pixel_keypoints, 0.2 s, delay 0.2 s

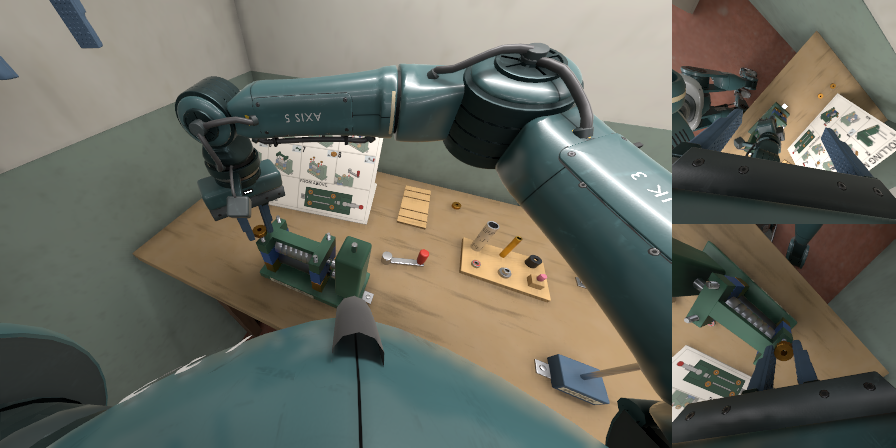R -143 10 416, -1 67 75, -85 39 -36, 25. L -278 -170 213, 0 67 74, -11 -74 67, 110. Base. Head 4 48. Camera 473, 0 -67 -74

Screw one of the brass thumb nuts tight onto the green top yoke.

R405435519432506510416516520 L084055501 B500500500 E500499
